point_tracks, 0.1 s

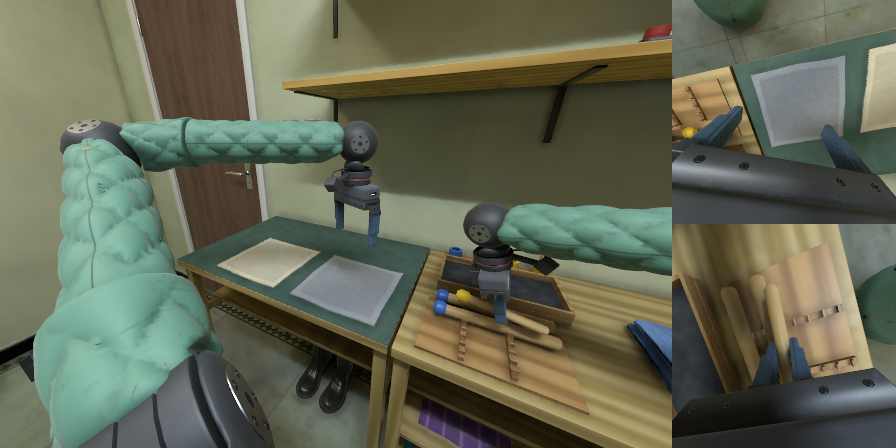R 358 194 532, 29 92 26, -56 38 -74, 17. L 47 20 602, 0 93 36, -60 -29 75, 110. Base. Camera 454, 0 -93 -37
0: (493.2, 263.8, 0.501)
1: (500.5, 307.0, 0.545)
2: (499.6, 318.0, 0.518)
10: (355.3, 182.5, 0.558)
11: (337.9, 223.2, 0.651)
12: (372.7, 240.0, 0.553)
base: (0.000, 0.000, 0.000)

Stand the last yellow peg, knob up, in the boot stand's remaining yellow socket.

0: (504.6, 255.8, 0.511)
1: (503.6, 298.5, 0.561)
2: (502.0, 304.1, 0.548)
10: (355.6, 182.6, 0.559)
11: (338.2, 223.2, 0.651)
12: (373.0, 240.1, 0.554)
